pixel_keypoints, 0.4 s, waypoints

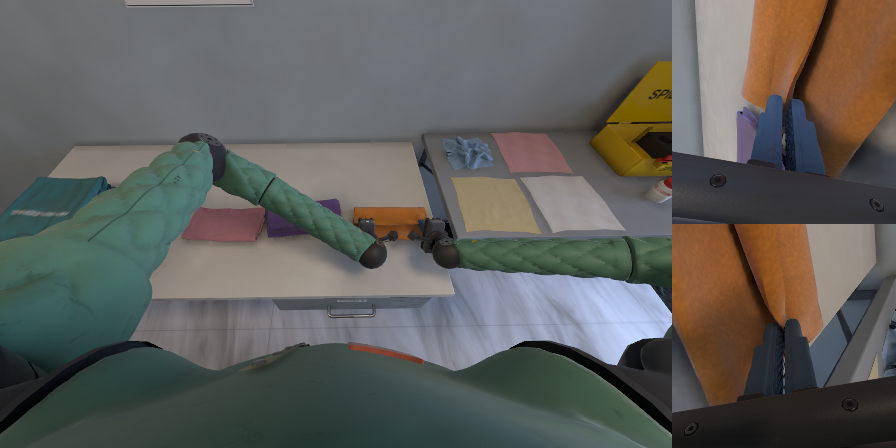R 313 -1 890, -6 -41 91, 3 -91 -41, 4. L 93 -1 891, -5 -42 91, -4 91 42, 5. Base. Head 0 56. Camera 1578, 0 -55 -83

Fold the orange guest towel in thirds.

R601527472584515484586494472 L531527471524514482525495473 B500500500 E500500
